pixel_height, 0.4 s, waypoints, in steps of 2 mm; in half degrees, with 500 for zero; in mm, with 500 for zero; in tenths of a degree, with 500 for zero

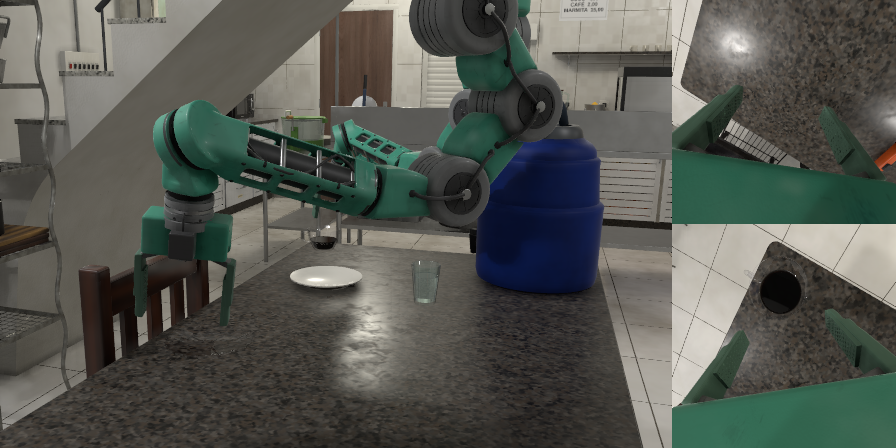R -6 374 1926, -16 93 34, 90 0 43, 104. L -209 310 875, -12 99 12, 99 12 3, 104. Base. Camera 1283, 0 21 98, 100 -1 0

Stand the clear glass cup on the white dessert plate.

R325231419500500501500 L182309487 B500500500
